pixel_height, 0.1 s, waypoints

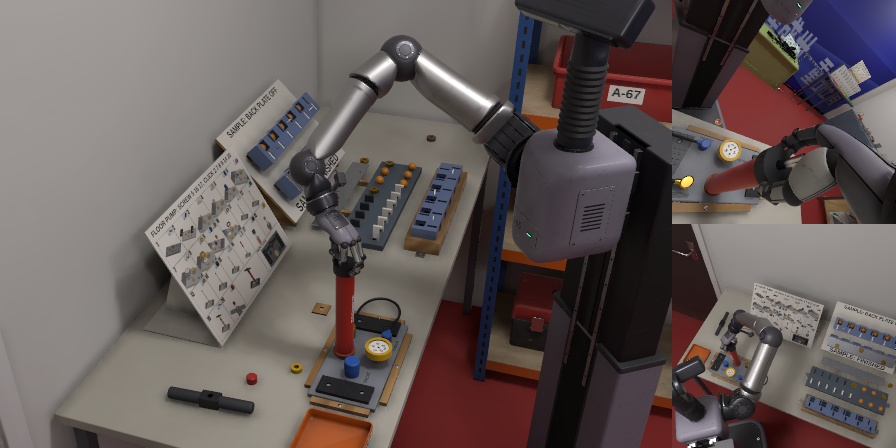R 21 882 1264, 0 100 1, 67 1 -74, 42, tips 12 12 105, 20 66 105, 5 66 105, -8 34 55. Base. Camera 1126, 0 53 85, 100 0 0

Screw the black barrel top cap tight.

R344262244499570500484t502518497i499490499m500490498r500500497 B500500500
